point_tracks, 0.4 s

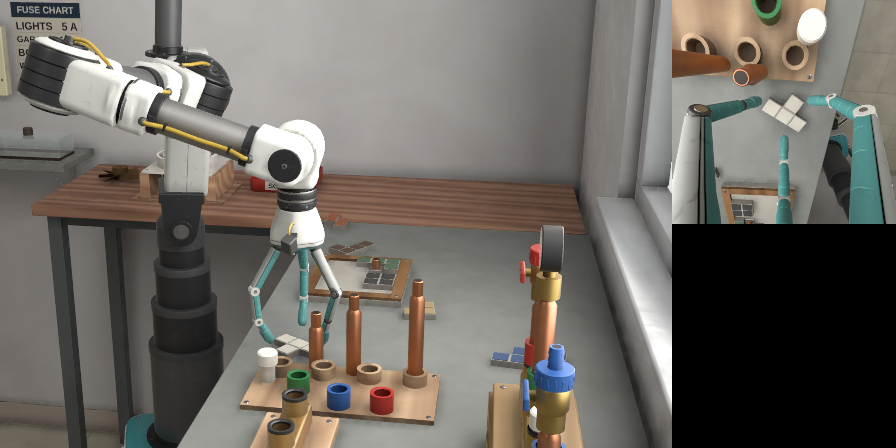R -59 167 1469, 0 95 31, -81 -18 56, 78, tips 0 -45 200, 40 23 200, -38 22 199. Base. Camera 645, 0 -95 -30
0: (296.6, 257.3, 1.433)
1: (322.6, 337.4, 1.442)
2: (273.4, 322.1, 1.497)
3: (0.000, -0.045, 0.200)
4: (0.040, 0.023, 0.200)
5: (-0.038, 0.022, 0.199)
base: (0.000, 0.000, 0.000)

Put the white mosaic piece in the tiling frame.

0: (296.3, 260.3, 1.434)
1: (322.5, 340.1, 1.444)
2: (273.0, 325.2, 1.497)
3: (0.000, -0.044, 0.200)
5: (-0.039, 0.022, 0.199)
